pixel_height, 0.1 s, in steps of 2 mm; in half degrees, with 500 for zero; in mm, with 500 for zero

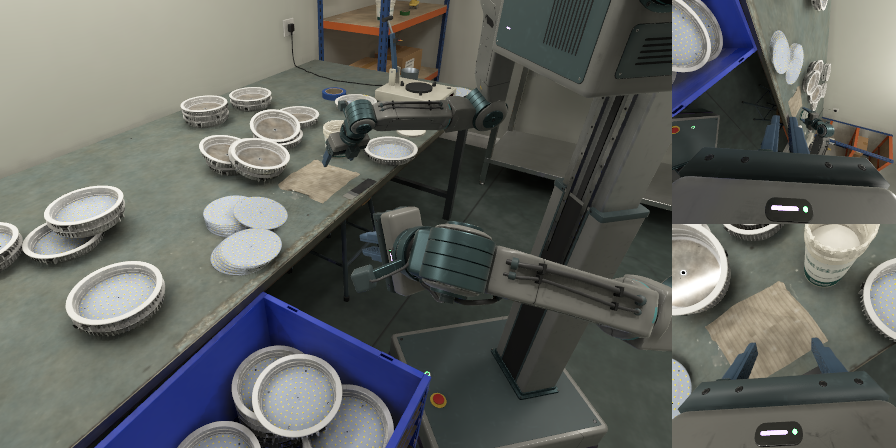R 4 575 1113, -27 83 49, 88 1 47, 78. L 51 409 503, -39 51 77, -20 -86 47, 12. Camera 1412, 0 59 81, 100 1 0

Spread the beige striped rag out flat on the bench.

R339156416498525499500 L369243501500500500500
